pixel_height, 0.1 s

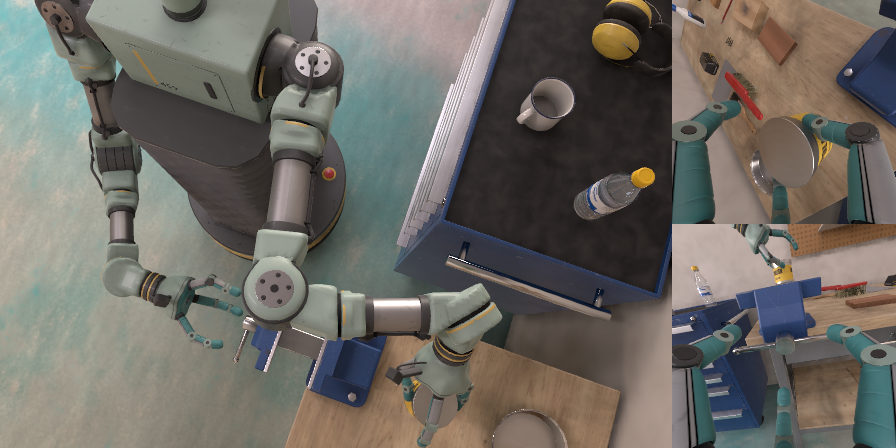R -206 1137 43, 94 0 -34, -26 65 -72, 106, tips 0 -61 146, 53 31 147, -53 31 147. L 162 989 -118, -16 75 -64, -75 33 58, 86, tips 0 32 145, 53 -31 147, -48 -36 148. Camera 1186, 1 98 20, 100 -1 0

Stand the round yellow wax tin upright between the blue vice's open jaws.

R228314049500500500499t500500500i500500499m500500499 L410399225500524500485t500484494i500500500m518520499
